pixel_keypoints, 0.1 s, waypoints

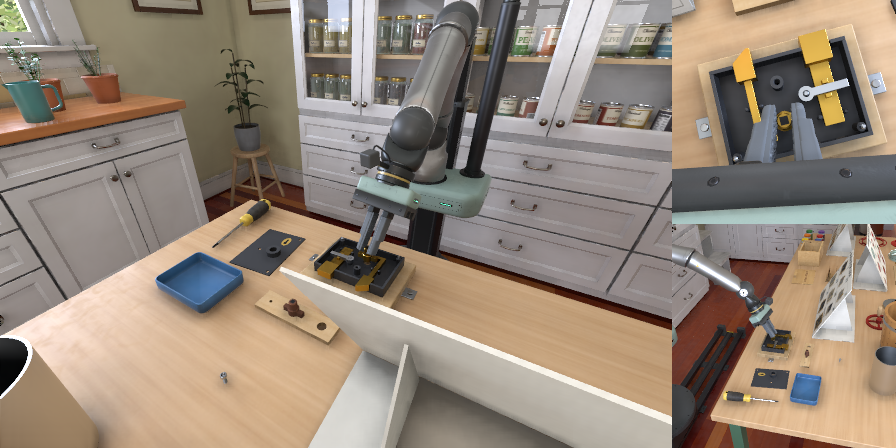R 60 41 576, -34 93 10, -75 -33 57, 13. Base. Camera 397, -1 -85 -52

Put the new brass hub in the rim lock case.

R554447506535540513527534500 B500500500
